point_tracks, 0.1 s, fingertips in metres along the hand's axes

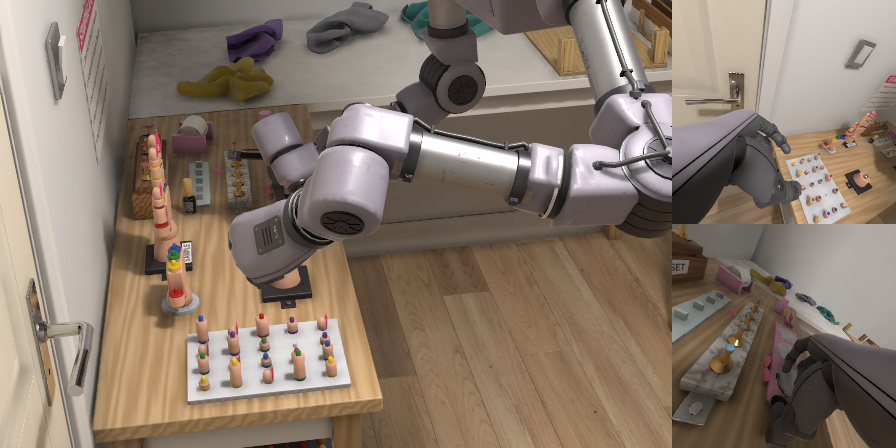R -97 -59 2108, 3 78 62, 12 -62 78, 26, tips 16 18 109, 23 74 110, 5 44 74, -11 40 66, -27 38 60. L -71 27 1308, 11 26 96, 98 -20 -6, 24, tips 15 -20 125, 23 -73 125, 5 -43 74, -11 -40 66, -27 -38 59. Base. Camera 949, -5 -88 -47
0: (279.7, 138.9, 2.034)
1: (281.4, 199.2, 2.090)
2: (285.2, 184.7, 2.126)
3 thumb: (0.016, 0.018, 0.109)
4 index: (0.023, 0.074, 0.110)
5 middle: (0.005, 0.044, 0.074)
6 ring: (-0.011, 0.040, 0.066)
7 little: (-0.027, 0.038, 0.060)
10: (255.4, 219.5, 1.193)
11: (292.1, 242.9, 1.306)
12: (255.7, 250.2, 1.309)
13 thumb: (0.015, -0.020, 0.125)
14 index: (0.023, -0.073, 0.125)
15 middle: (0.005, -0.043, 0.074)
16 ring: (-0.011, -0.040, 0.066)
17 little: (-0.027, -0.038, 0.059)
base: (0.000, 0.000, 0.000)

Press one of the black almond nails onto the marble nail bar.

0: (279.3, 137.8, 2.036)
1: (281.0, 198.1, 2.092)
2: (284.8, 183.6, 2.128)
3 thumb: (0.016, 0.018, 0.108)
5 middle: (0.005, 0.043, 0.074)
10: (255.5, 219.5, 1.193)
11: (292.0, 242.9, 1.306)
12: (255.8, 250.2, 1.309)
13 thumb: (0.014, -0.019, 0.124)
17 little: (-0.027, -0.038, 0.060)
